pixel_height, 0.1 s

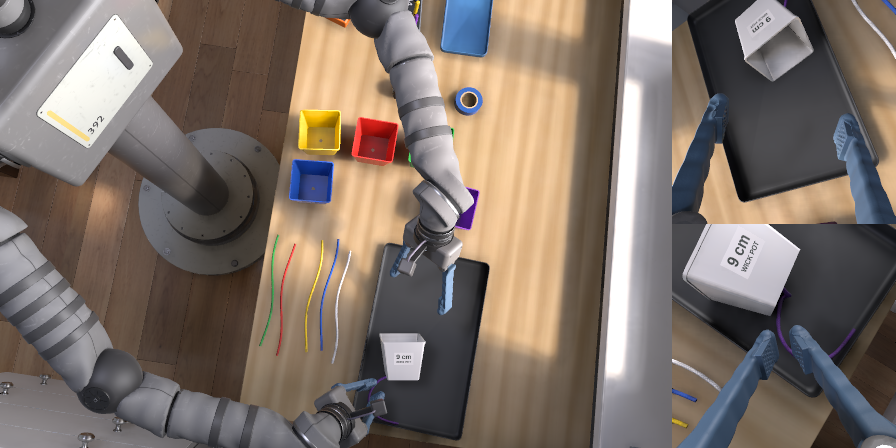R 71 1144 -162, 47 86 20, 52 -8 -85, 13. L 163 1074 46, -3 83 -55, -70 37 61, 107. Camera 1211, 0 99 16, 100 0 0

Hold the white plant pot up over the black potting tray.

R371391066499500500500 L415297128493479515500
